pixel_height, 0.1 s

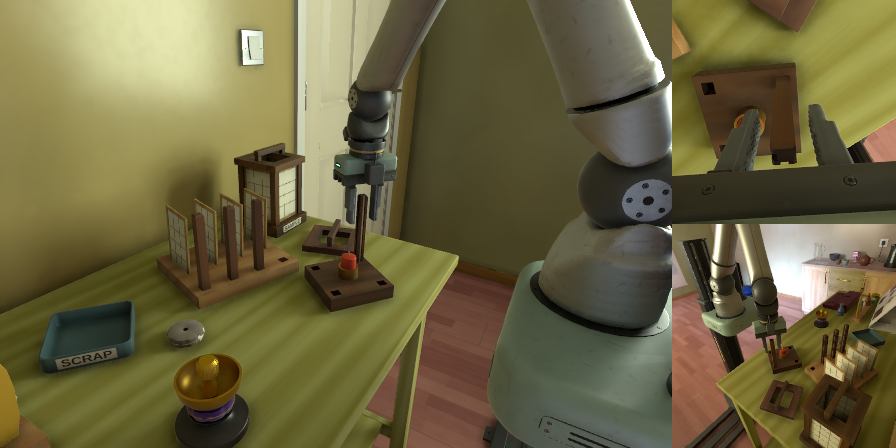R 64 314 768, 0 100 0, 91 0 42, 40. Base. Camera 442, 2 40 92, 100 -4 0

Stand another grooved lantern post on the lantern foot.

R361213129500500500500 B500500500
